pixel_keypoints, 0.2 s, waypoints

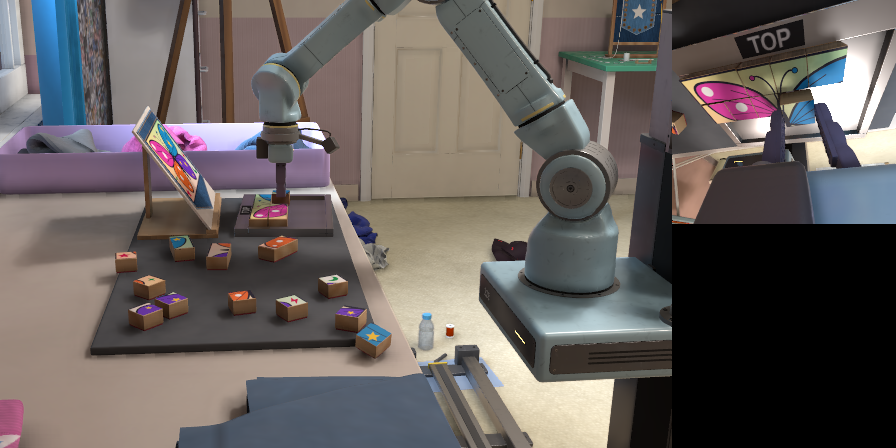R -100 -62 1609, -1 97 24, -3 -24 97, 31. Camera 482, 1 -96 -30

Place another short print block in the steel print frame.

R444354509443456504444451501
